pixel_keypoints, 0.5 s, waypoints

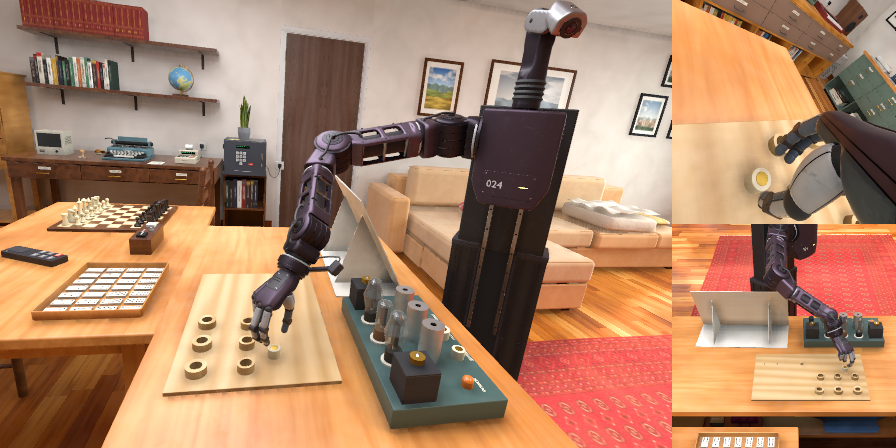R -117 207 691, -8 96 28, -63 17 -76, 38, tips 13 14 104, 20 65 105, 5 65 105, -8 33 56, -18 32 50. Base. Camera 1259, 8 -96 -28

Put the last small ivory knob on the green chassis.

R441587506450663510426685501t500500500i500500500m500501500l500500500 B500500500
